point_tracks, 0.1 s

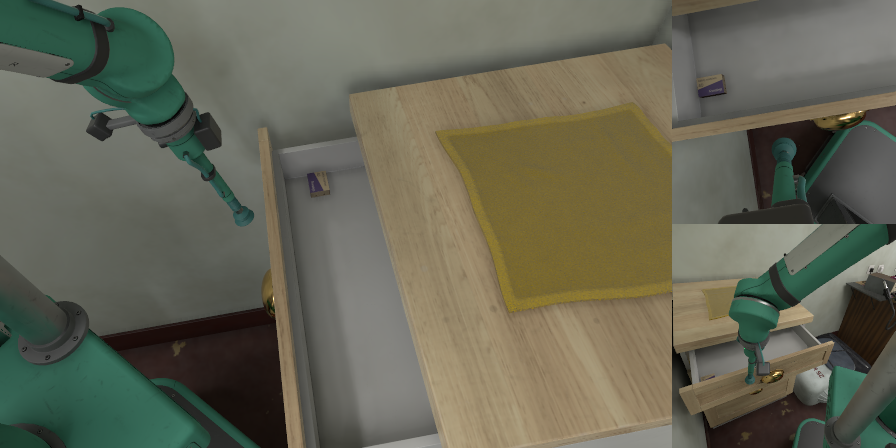R -143 -10 772, 27 54 79, 16 79 -60, 40. Camera 1424, -7 -60 -80
0: (206.7, 168.3, 0.677)
1: (242.5, 202.2, 0.790)
2: (244.5, 232.0, 0.754)

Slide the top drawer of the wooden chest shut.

0: (215.8, 190.3, 0.703)
1: (250.5, 220.0, 0.816)
2: (252.6, 249.6, 0.780)
